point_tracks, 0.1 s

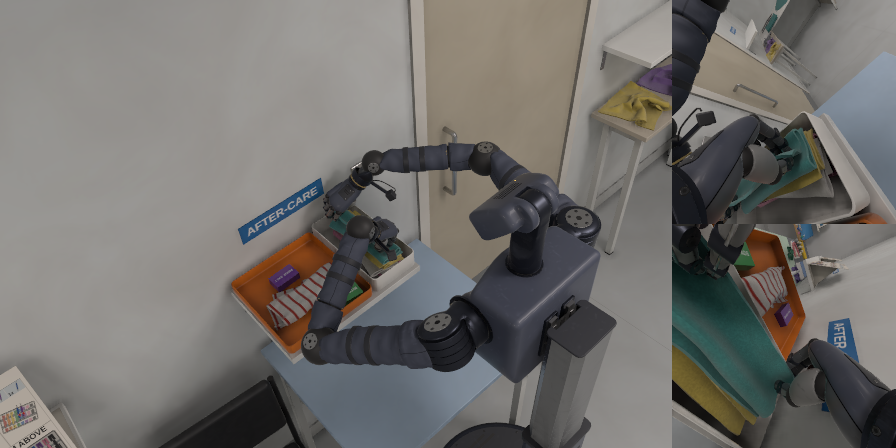R 5 -28 1911, -21 40 89, -71 57 -42, 0, tips 16 42 123, 21 57 126, 4 54 124, -12 50 121, -27 51 110. L 136 70 1797, -6 54 84, -72 56 -41, 1, tips 16 -41 123, 20 -57 125, 4 -57 125, -13 -53 122, -27 -54 109. Base. Camera 1763, -13 -69 -71
0: (345.4, 196.9, 1.804)
1: (338.8, 212.1, 1.915)
2: (334.2, 215.7, 1.907)
3: (0.016, 0.042, 0.123)
4: (0.021, 0.057, 0.126)
5: (0.004, 0.054, 0.124)
6: (-0.012, 0.050, 0.121)
7: (-0.027, 0.051, 0.110)
10: (387.6, 224.9, 1.696)
11: (379.4, 249.1, 1.792)
12: (384.4, 245.0, 1.801)
13: (0.016, -0.041, 0.123)
14: (0.020, -0.057, 0.125)
15: (0.004, -0.057, 0.125)
16: (-0.013, -0.053, 0.122)
17: (-0.027, -0.054, 0.109)
base: (0.000, 0.000, 0.000)

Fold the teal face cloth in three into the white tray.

0: (345.0, 197.2, 1.804)
1: (338.5, 212.4, 1.915)
2: (333.9, 216.0, 1.907)
3: (0.016, 0.046, 0.122)
4: (0.020, 0.052, 0.124)
5: (0.004, 0.052, 0.124)
6: (-0.012, 0.052, 0.121)
7: (-0.028, 0.054, 0.110)
10: (387.2, 225.2, 1.695)
11: (379.1, 249.3, 1.792)
12: (384.0, 245.3, 1.800)
13: (0.016, -0.045, 0.122)
14: (0.020, -0.052, 0.124)
15: (0.004, -0.056, 0.124)
